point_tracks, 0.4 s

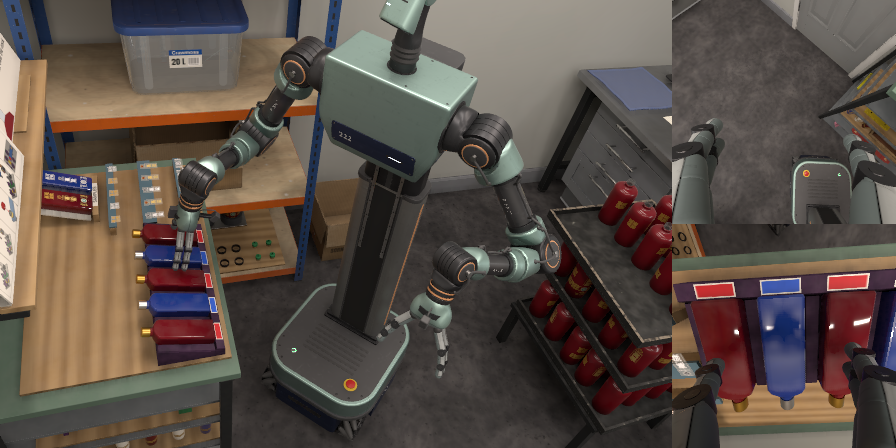R -421 55 1601, -37 70 61, 28 71 -65, 126, tips 0 -75 146, 12 73 147, -12 73 147. L 166 284 1333, -34 87 36, -85 -45 28, 126, tips 0 75 145, 12 -74 147, -12 -74 147. Base. Camera 1331, 13 -69 -71
0: (186.6, 211.4, 1.528)
1: (173.6, 224.0, 1.648)
2: (179.5, 264.3, 1.554)
3: (0.000, -0.075, 0.146)
4: (0.012, 0.073, 0.147)
5: (-0.012, 0.073, 0.147)
10: (431.8, 307.1, 1.290)
11: (381.5, 335.0, 1.354)
12: (439.8, 368.6, 1.312)
13: (0.000, 0.075, 0.145)
14: (0.012, -0.074, 0.147)
15: (-0.012, -0.074, 0.147)
base: (0.000, 0.000, 0.000)

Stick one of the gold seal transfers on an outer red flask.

0: (173.7, 200.4, 1.518)
1: (168.2, 215.6, 1.639)
2: (163.0, 249.2, 1.554)
3: (0.000, -0.060, 0.146)
4: (0.012, 0.057, 0.147)
5: (-0.012, 0.057, 0.147)
10: (431.7, 307.1, 1.290)
11: (381.4, 335.1, 1.354)
12: (439.8, 368.6, 1.312)
